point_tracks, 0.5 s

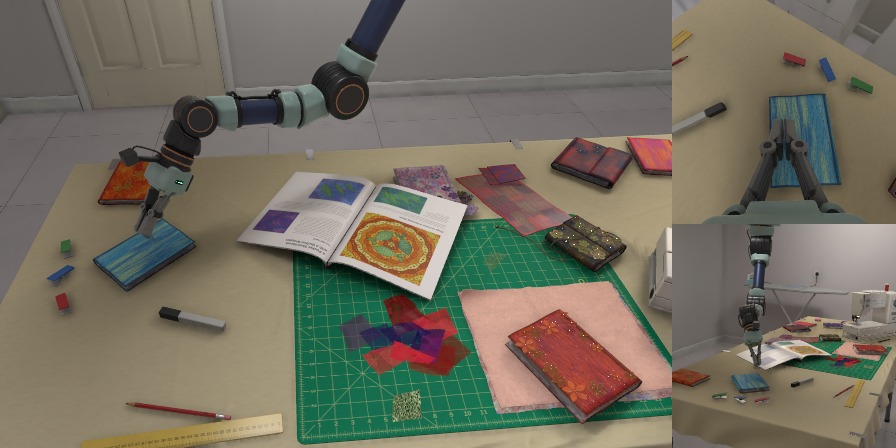R -368 5 1003, -45 89 10, -74 -43 51, 1. Camera 750, -1 -76 -65
0: (169.4, 169.2, 0.991)
1: (146.7, 227.8, 0.998)
2: (140.5, 222.9, 1.009)

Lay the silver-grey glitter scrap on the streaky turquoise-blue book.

0: (164.3, 171.9, 1.016)
1: (140.3, 228.0, 1.025)
2: (135.2, 223.3, 1.035)
